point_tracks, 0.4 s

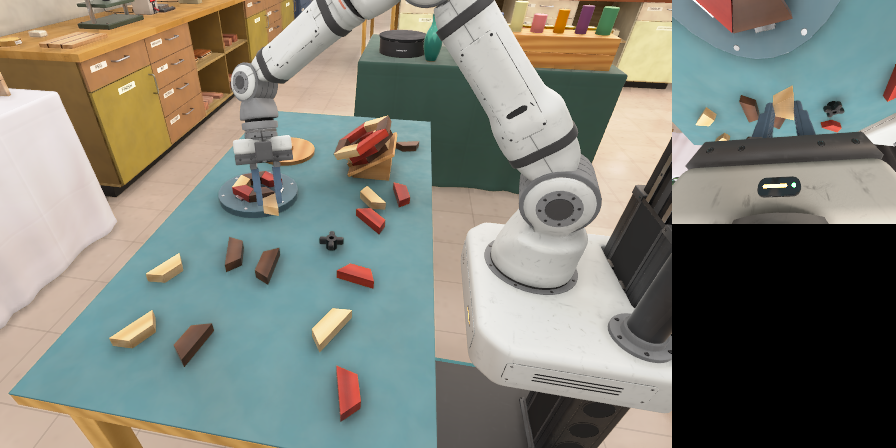R -136 -52 811, 9 98 20, 97 -13 18, 27. Base. Camera 513, 0 -81 -59
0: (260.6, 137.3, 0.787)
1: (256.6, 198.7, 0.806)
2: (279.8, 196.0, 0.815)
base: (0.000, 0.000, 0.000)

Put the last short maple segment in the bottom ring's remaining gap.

0: (272.1, 120.1, 0.861)
1: (267.6, 175.6, 0.885)
2: (276.7, 175.9, 0.884)
